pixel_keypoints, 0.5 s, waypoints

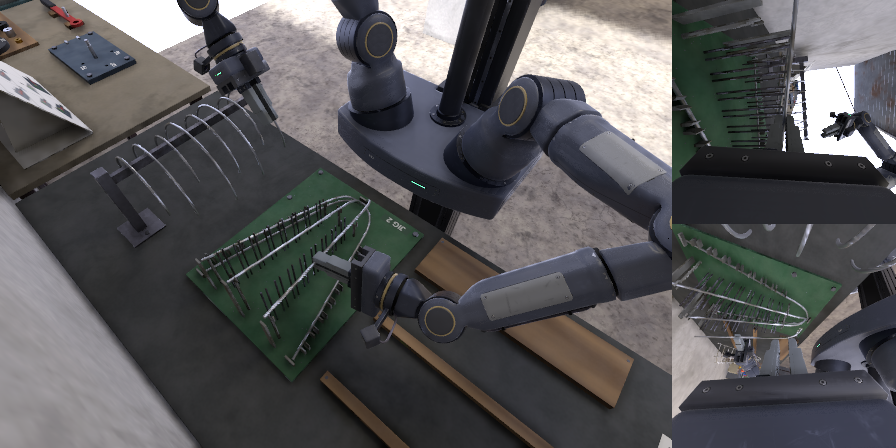R -134 -213 723, 48 79 38, 39 -58 71, 12. L -26 66 642, -85 -32 42, -2 -77 -63, 4. Base. Camera 684, -1 -59 -81

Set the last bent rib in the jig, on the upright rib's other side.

R397252500428344500436335500 L540600537482553531482563526
